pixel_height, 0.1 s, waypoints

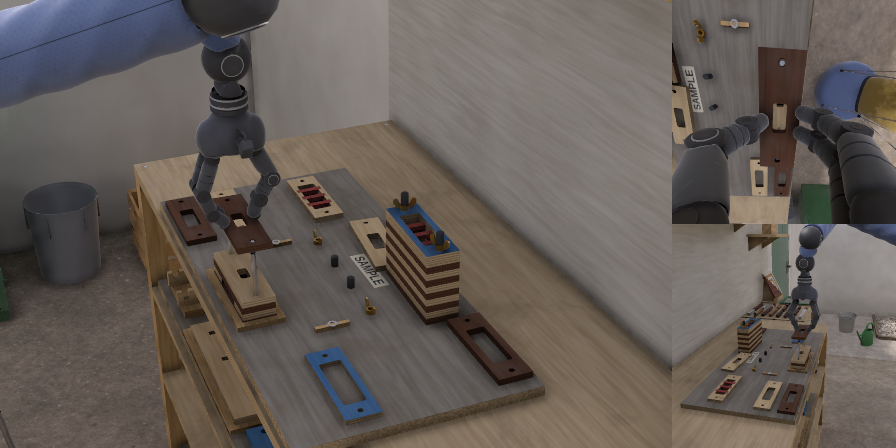R -189 836 1636, -2 100 2, -94 -1 -35, 33, tips 0 -32 177, 15 24 178, -15 24 178. Base. Camera 1025, -1 47 88, 100 3 0

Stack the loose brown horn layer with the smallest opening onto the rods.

R235217174501500502486t500529489i500479492m500480492 B500500500
